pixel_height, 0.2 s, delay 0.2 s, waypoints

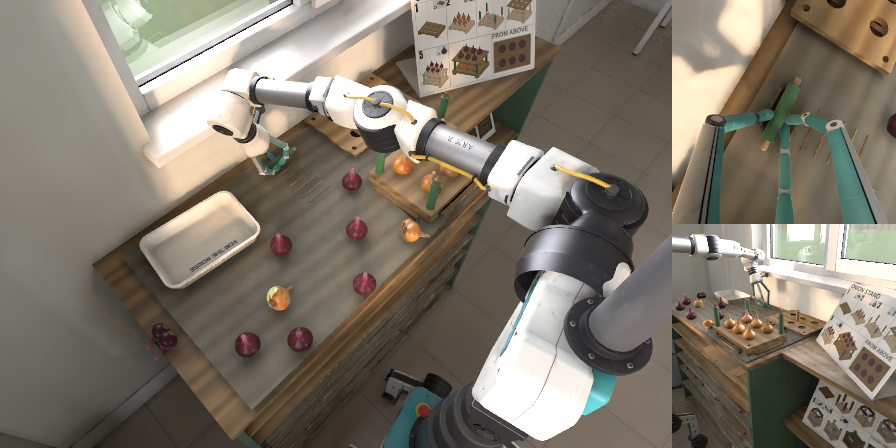R -175 941 838, 24 91 34, 71 8 -70, 14, tips 0 -24 200, 6 5 200, -6 5 199. Base. Camera 969, -1 83 56, 100 1 0

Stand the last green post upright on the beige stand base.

R282159060499500500487t500507499i500497499m501495500 B500500500
